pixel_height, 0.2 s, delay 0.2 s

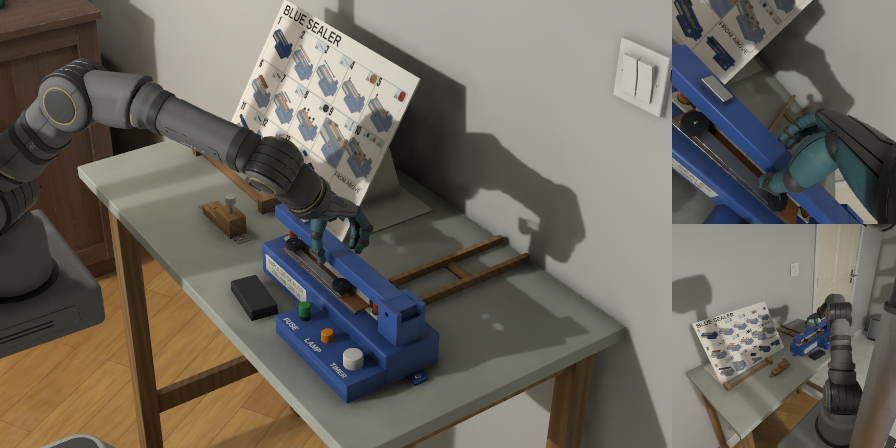R 1 911 1355, 2 100 1, 83 -2 56, 46, tips 12 9 105, 18 68 105, 3 69 105. Base. Camera 1018, 0 54 84, 100 0 0

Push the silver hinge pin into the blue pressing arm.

R337243118500500500499t500500500i500500500 B500500500
